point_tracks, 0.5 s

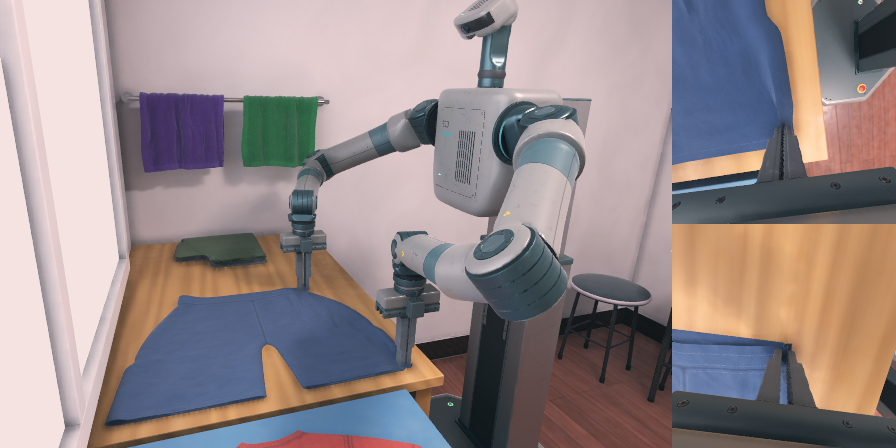R -98 186 1343, -2 96 28, 95 -7 30, 9. L 149 297 989, -2 96 29, 95 -7 30, 2. Base. Camera 1335, 3 -96 -28
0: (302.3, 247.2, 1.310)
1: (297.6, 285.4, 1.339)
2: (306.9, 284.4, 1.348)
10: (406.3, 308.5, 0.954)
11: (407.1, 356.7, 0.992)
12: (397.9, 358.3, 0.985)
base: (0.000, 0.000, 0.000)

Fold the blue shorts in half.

0: (298.8, 237.9, 1.298)
1: (294.4, 276.6, 1.328)
2: (303.0, 275.7, 1.336)
10: (401.6, 287.2, 0.934)
11: (402.2, 337.3, 0.971)
12: (393.4, 338.7, 0.965)
